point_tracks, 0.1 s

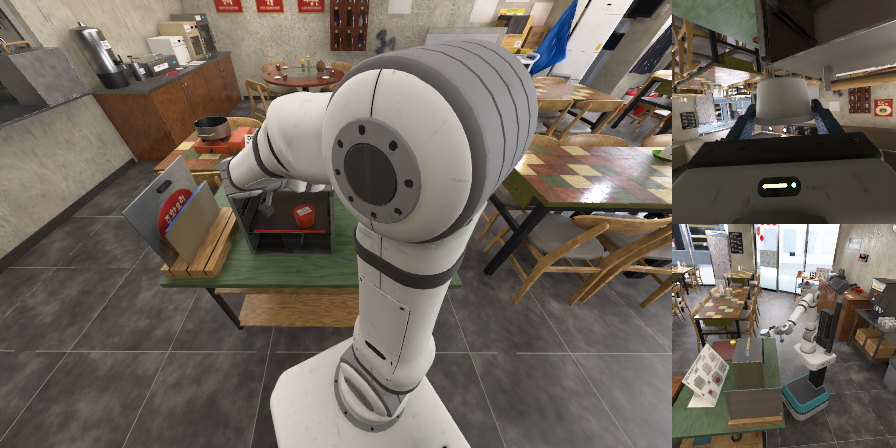R -60 -138 610, 53 -22 82, -81 -42 42, 77. Base. Head -25 45. Camera 713, 0 -71 -71
0: (280.8, 174.3, 0.512)
1: (327.1, 178.2, 0.590)
2: (299.8, 166.7, 0.630)
base: (0.000, 0.000, 0.000)
head: (-0.437, 0.784)

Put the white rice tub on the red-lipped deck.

0: (264.3, 192.2, 0.508)
1: (310.4, 191.6, 0.593)
2: (283.7, 181.5, 0.626)
head: (-0.435, 0.785)
